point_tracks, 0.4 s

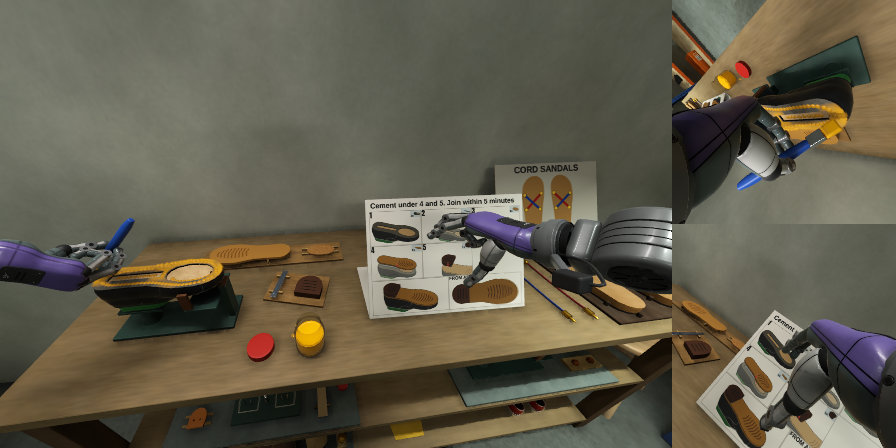R 221 61 428, -26 59 77, -36 -79 49, 90, tips 15 -6 124, 24 100 126, 6 99 125, -10 40 66. L -455 55 447, 4 -32 95, -69 -69 -20, 10, tips 15 -33 124, 23 -58 125, 6 -58 125, -10 -44 55. Base. Camera 506, 0 -85 -52
0: (503.5, 216.5, 0.336)
1: (469.9, 281.5, 0.401)
2: (434.2, 231.4, 0.454)
3: (0.015, -0.006, 0.124)
4: (0.024, 0.100, 0.126)
5: (0.006, 0.099, 0.125)
6: (-0.010, 0.040, 0.066)
10: (26.0, 285.4, 0.333)
11: (100.2, 245.3, 0.444)
12: (113.6, 255.2, 0.450)
13: (0.015, -0.033, 0.124)
14: (0.023, -0.058, 0.125)
15: (0.006, -0.058, 0.125)
16: (-0.010, -0.044, 0.055)
base: (0.000, 0.000, 0.000)

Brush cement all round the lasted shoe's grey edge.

0: (503.5, 216.5, 0.336)
1: (469.9, 281.4, 0.401)
2: (434.3, 231.5, 0.454)
4: (0.024, 0.100, 0.125)
6: (-0.010, 0.041, 0.065)
10: (29.3, 288.9, 0.338)
11: (104.2, 250.3, 0.449)
12: (113.1, 256.8, 0.453)
13: (0.016, -0.051, 0.118)
14: (0.021, -0.047, 0.121)
15: (0.006, -0.049, 0.121)
